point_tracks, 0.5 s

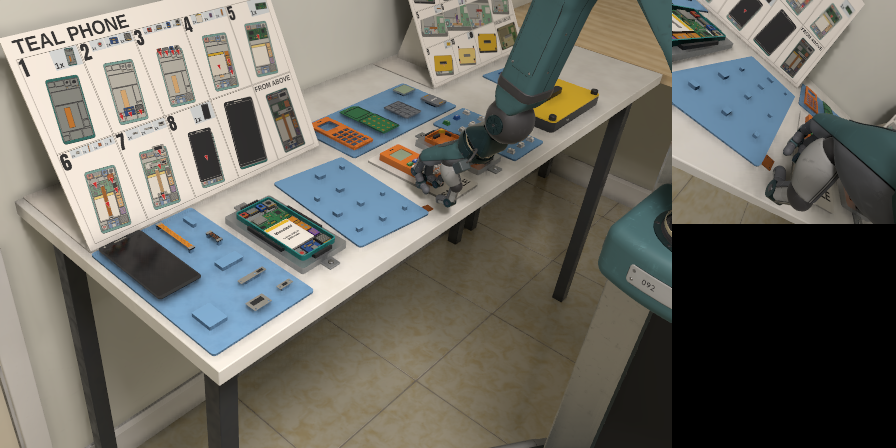R 175 -45 1276, -7 81 58, -61 -49 62, 11, tips 18 29 106, 17 65 108, 6 43 74. Base. Camera 1507, 7 -81 -58
0: (442.0, 139.7, 1.207)
1: (437.8, 202.2, 1.267)
2: (426.0, 194.3, 1.286)
3: (0.018, 0.029, 0.106)
4: (0.017, 0.065, 0.108)
5: (0.006, 0.043, 0.074)
base: (0.000, 0.000, 0.000)

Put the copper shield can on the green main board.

0: (436.3, 152.2, 1.216)
1: (432.5, 213.6, 1.276)
2: (420.7, 205.6, 1.295)
4: (0.017, 0.065, 0.107)
5: (0.006, 0.043, 0.075)
